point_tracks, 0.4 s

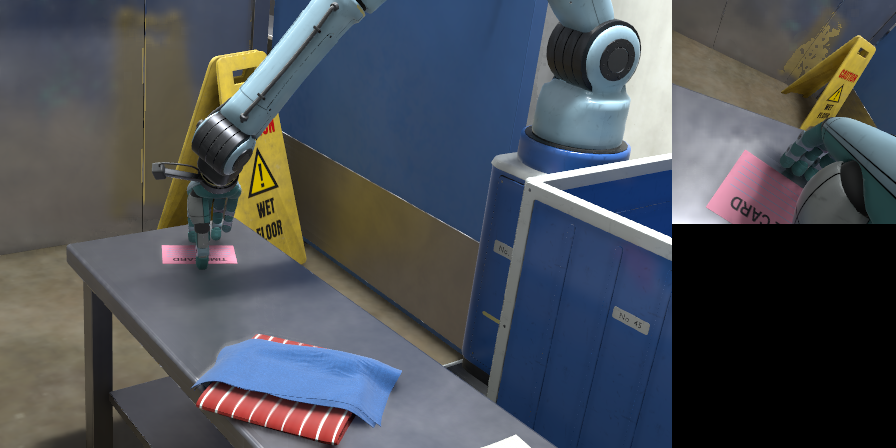R -238 39 1541, -10 92 38, -21 -39 90, 88, tips 18 3 148, 25 109 149, 5 109 149, -15 110 145, -33 108 129. Camera 652, 9 -92 -37
0: (202.0, 181.2, 1.495)
1: (201.0, 258.9, 1.492)
2: (196.9, 233.0, 1.589)
3: (0.018, 0.003, 0.148)
4: (0.025, 0.109, 0.149)
5: (0.005, 0.109, 0.149)
6: (-0.015, 0.110, 0.145)
7: (-0.033, 0.108, 0.129)

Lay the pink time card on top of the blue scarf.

0: (201.9, 181.7, 1.495)
1: (200.9, 257.6, 1.499)
2: (197.2, 234.9, 1.584)
3: (0.018, 0.009, 0.148)
4: (0.025, 0.099, 0.149)
5: (0.005, 0.101, 0.149)
6: (-0.015, 0.102, 0.145)
7: (-0.033, 0.103, 0.130)
